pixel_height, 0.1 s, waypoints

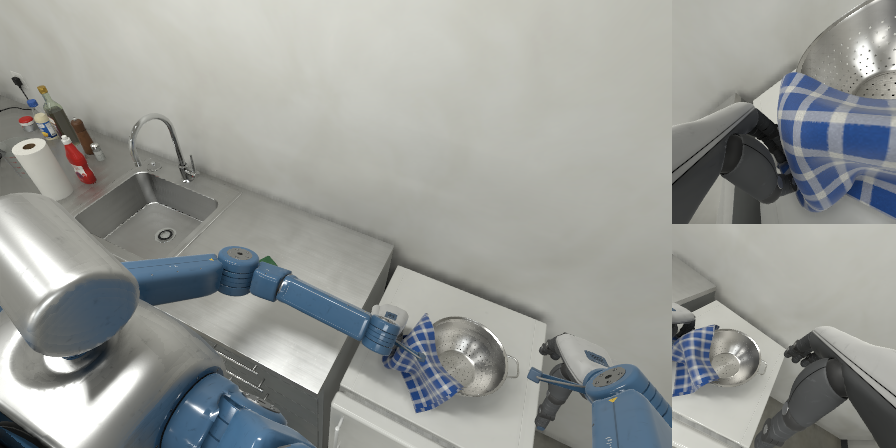R 469 788 306, 0 100 0, 45 0 89, 136, tips 21 -15 175, 30 148 177, 6 149 178, -18 150 173, -40 147 146. L 213 1125 567, 0 100 0, -39 0 -92, 25, tips 20 -35 177, 34 -80 179, 9 -84 178, -14 -57 94, -30 -55 85. Camera 1149, 2 72 69, 100 -3 0

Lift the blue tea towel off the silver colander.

R545383361500500500500 L389341018500501499491t501499500i500509500m500508500r500500500l500500500
